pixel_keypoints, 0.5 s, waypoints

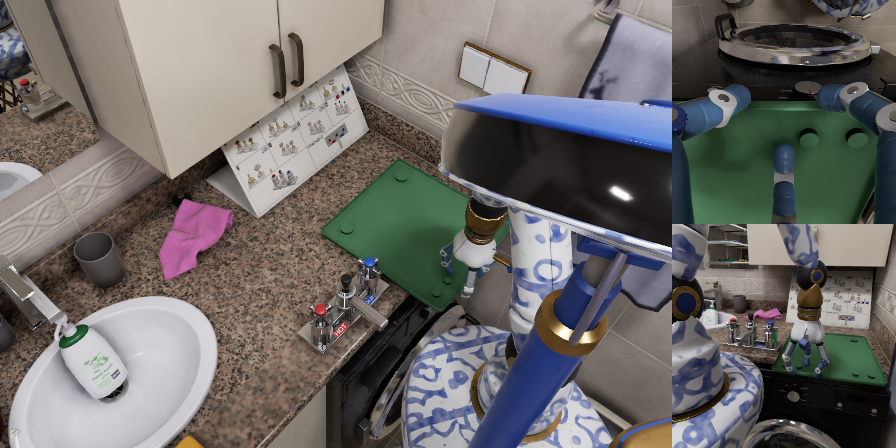R 280 115 1266, -1 64 77, -94 26 -23, 56, tips 0 -36 146, 31 18 146, -31 18 147. Base. Camera 1071, 1 -64 -77

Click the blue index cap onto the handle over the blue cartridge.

R634524506639566506607583505t500500500i500500500m500501500
